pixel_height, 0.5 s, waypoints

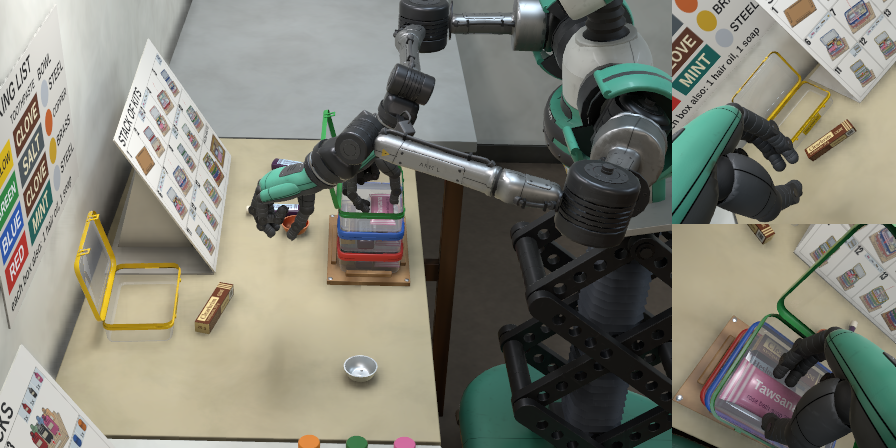R 88 952 1575, 29 96 2, -96 29 4, 35, tips 15 23 124, 24 73 125, 6 72 125, -10 40 65, -21 39 59. L -69 870 1354, -9 100 4, 94 10 -32, 15, tips 15 -32 124, 24 -62 125, 7 -62 125, -10 -40 66, -22 -39 59. Base. Camera 1075, 1 54 84, 100 -1 0

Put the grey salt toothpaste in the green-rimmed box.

R381200124497501489487t500510498i500493499m500493498r500500500l500500499 L282228206500500500501t500500500i500500500m500500500r500500500l500500500 B500500500
